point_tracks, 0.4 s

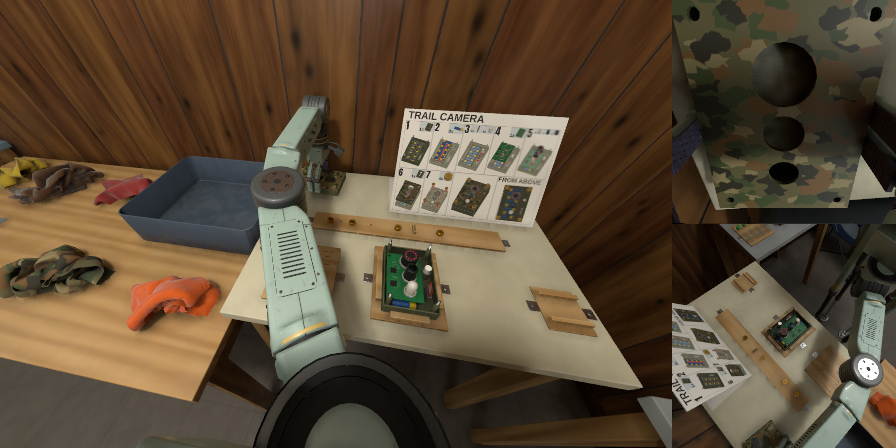R -57 -157 818, 0 70 71, -27 69 -67, 115. Base. Camera 489, 0 -70 -71
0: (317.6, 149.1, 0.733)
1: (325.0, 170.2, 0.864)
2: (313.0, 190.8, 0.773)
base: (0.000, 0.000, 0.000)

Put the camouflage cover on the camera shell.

0: (322.9, 132.2, 0.655)
1: (325.6, 158.5, 0.784)
2: (322.8, 179.0, 0.697)
